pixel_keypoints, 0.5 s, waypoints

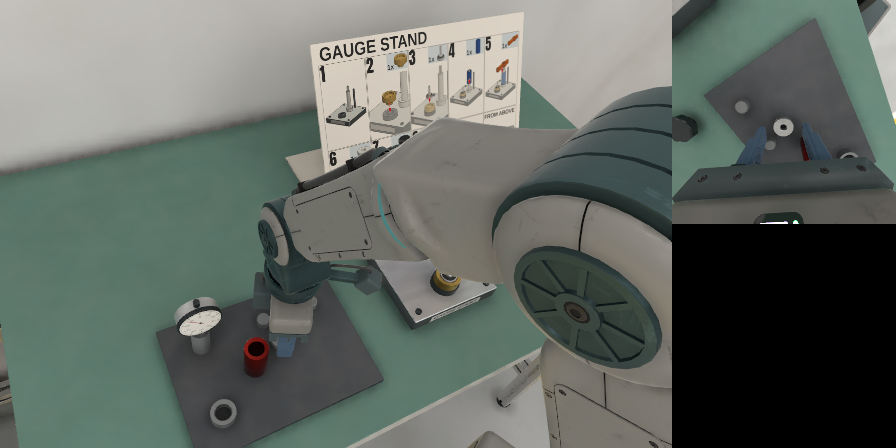R -68 142 696, -15 62 77, 3 78 -62, 50. Base. Camera 1537, 15 -63 -77

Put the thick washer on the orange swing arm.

R456599535447632528452701532 B500500500
